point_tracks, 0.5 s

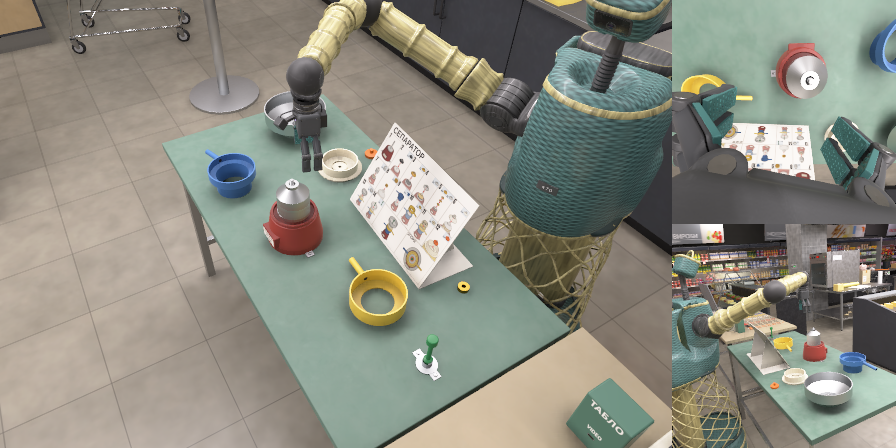R -73 -179 1382, -1 71 71, -21 -69 69, 111. Base. Camera 1192, 0 -70 -71
0: (305.7, 116.1, 1.297)
1: (311.6, 170.5, 1.337)
2: (302.9, 140.4, 1.428)
base: (0.000, 0.000, 0.000)

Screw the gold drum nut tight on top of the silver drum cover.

0: (343.3, 110.2, 1.216)
1: (350.2, 168.0, 1.256)
2: (335.5, 136.6, 1.346)
